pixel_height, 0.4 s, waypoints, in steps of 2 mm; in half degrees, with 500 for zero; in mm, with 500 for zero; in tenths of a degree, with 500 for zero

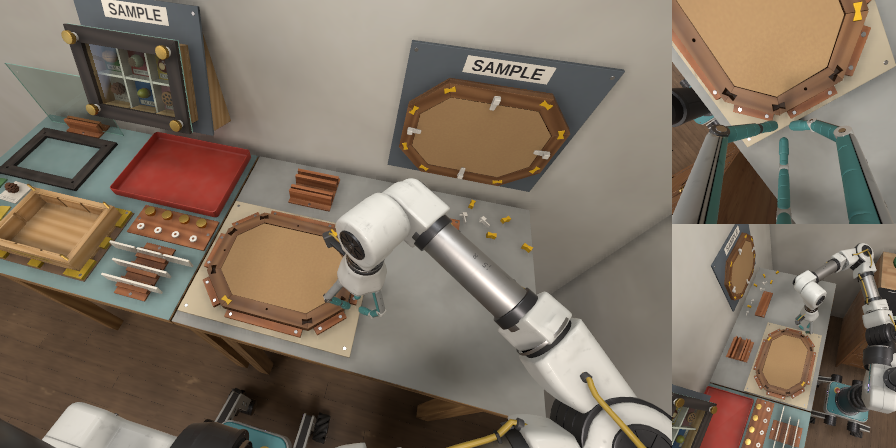R 47 670 239, -1 100 0, 97 1 26, 21, tips 0 -17 199, 14 8 199, -15 8 199. Base. Camera 1583, 1 84 55, 100 -1 0

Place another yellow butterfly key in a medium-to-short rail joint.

R435307456500511499501t500500500i500500500m500500500 B500500500
